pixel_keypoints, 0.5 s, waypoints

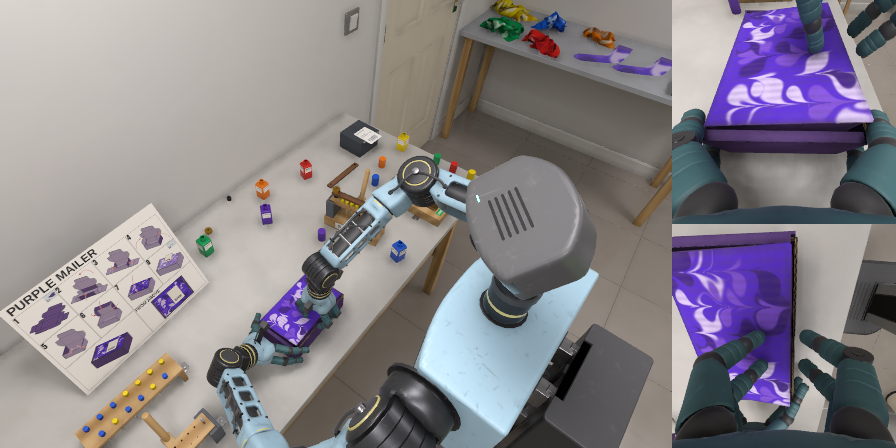R -50 246 1148, -7 63 77, 80 50 -34, 35, tips 18 -27 130, 19 24 130, -19 24 130, -19 -27 130. L -152 309 1158, 45 -8 89, 81 45 -37, 112, tips 20 85 119, 19 -84 120, -19 -80 124, -19 79 124. Base. Camera 1117, 2 -66 -75

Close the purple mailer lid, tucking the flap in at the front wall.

R480604510475632507488646508t500501500i500500500m500500500r500502499 L416691502462689502426649502t500498501i500503502m500503501r500499500 B500500500
